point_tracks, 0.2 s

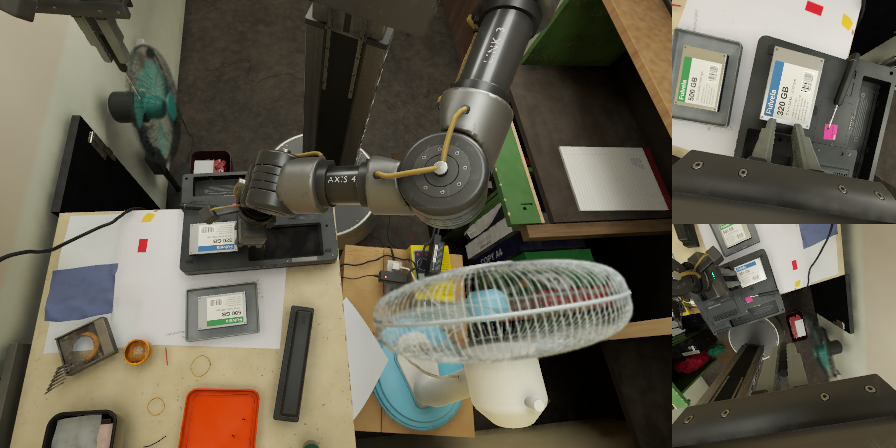R -317 -246 513, -10 37 92, -99 -1 -11, 10. L -204 21 767, -43 37 82, -11 -93 36, 23. Base. Camera 1529, 10 -37 -92
0: (62.8, -36.9, 0.402)
1: (123.9, 51.2, 0.514)
2: (101.5, 49.9, 0.511)
10: (252.9, 210.4, 0.668)
11: (239.1, 223.4, 0.775)
12: (239.4, 242.3, 0.759)
base: (0.000, 0.000, 0.000)

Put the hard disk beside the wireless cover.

0: (63.5, -37.0, 0.402)
1: (120.7, 51.0, 0.514)
2: (105.8, 50.0, 0.511)
10: (254.0, 213.2, 0.681)
11: (240.0, 227.6, 0.785)
12: (240.2, 242.3, 0.773)
